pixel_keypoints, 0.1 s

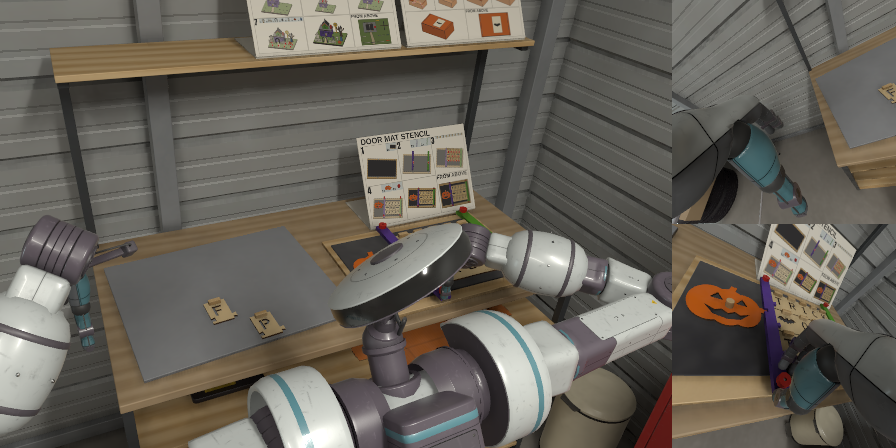R 293 173 1597, -6 84 54, 8 -53 84, 35, tips 21 30 153, 30 85 154, 5 85 154. L -470 169 1041, -6 85 52, 65 43 -62, 119, tips 21 14 152, 30 -130 154, 6 -130 154. Base. Camera 1021, 6 -85 -53

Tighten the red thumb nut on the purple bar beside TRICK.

R613534498607596500606581495t500499500i500500500m500499500 B500500500
